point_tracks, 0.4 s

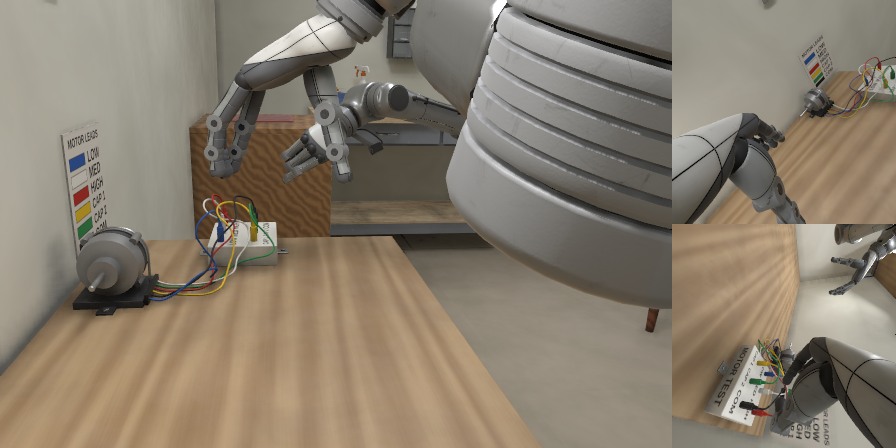R -96 -88 1034, -76 60 26, -14 24 -96, 11, tips 17 32 122, 18 71 124, 7 47 80, -11 43 71. L -51 -60 540, -2 96 29, 98 8 -18, 104, tips 9 10 133, 25 -112 135, 6 -113 135, -11 -113 131. Camera 1157, 2 -96 -29
0: (332.0, 138.7, 1.003)
1: (287.5, 176.9, 1.049)
2: (283.9, 179.3, 1.019)
3: (0.017, 0.032, 0.122)
4: (0.018, 0.071, 0.124)
5: (0.007, 0.047, 0.080)
6: (-0.011, 0.043, 0.071)
10: (284.2, 40.5, 0.505)
11: (344.5, 168.2, 0.529)
12: (227.9, 161.3, 0.551)
13: (0.009, 0.010, 0.133)
14: (0.025, -0.112, 0.135)
15: (0.006, -0.113, 0.135)
16: (-0.011, -0.113, 0.131)

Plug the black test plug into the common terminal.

0: (333.0, 133.1, 1.000)
1: (290.0, 173.6, 1.046)
2: (286.5, 176.0, 1.017)
4: (0.018, 0.070, 0.123)
10: (284.4, 40.5, 0.505)
11: (344.6, 168.2, 0.529)
12: (228.0, 161.2, 0.551)
